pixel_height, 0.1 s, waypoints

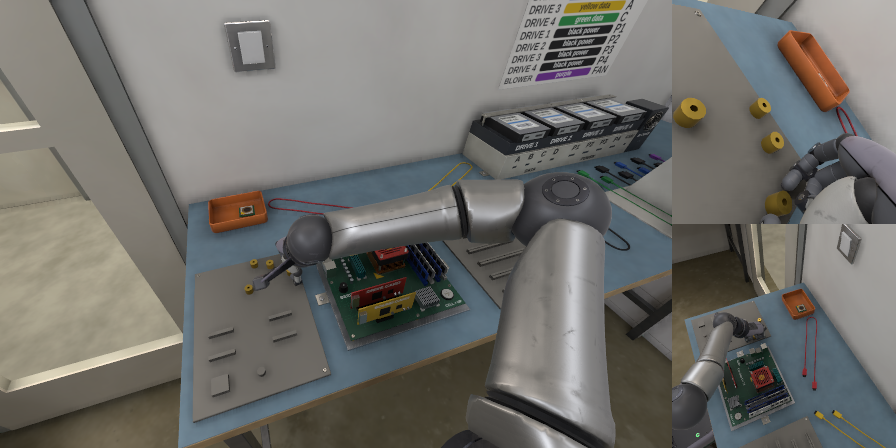R -91 478 384, 0 100 0, -46 0 89, 13, tips 14 21 90, 14 57 91, 5 36 62, -8 34 56. Base. Head -30 42. Camera 476, 0 67 74, 100 0 0

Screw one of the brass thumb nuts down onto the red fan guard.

R290272000500500500492t500504500i501494500m500500501r500500499 B501501500 E499500
